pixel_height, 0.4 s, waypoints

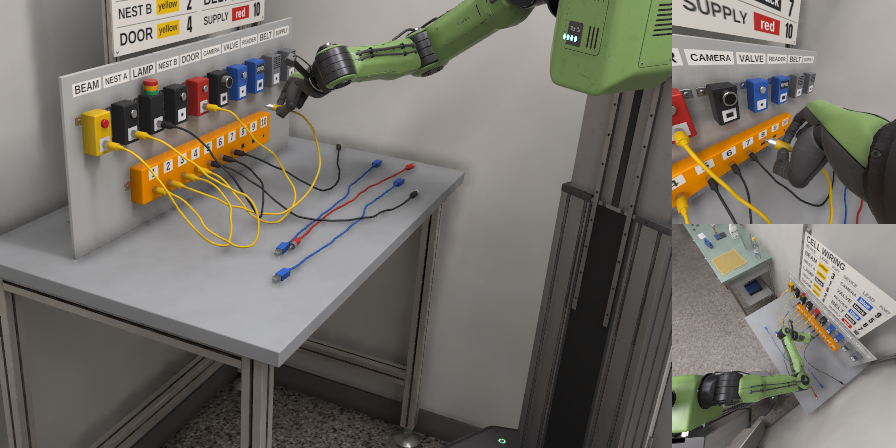R -96 479 1681, -51 85 15, -3 -19 98, 1, tips 20 36 105, 19 59 108, 6 45 62, -10 43 55. Base. Camera 676, 2 40 92, 100 -6 0

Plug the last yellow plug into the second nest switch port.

R277112198500500500499t501508497i500491495m500500500r500499500 B500500501
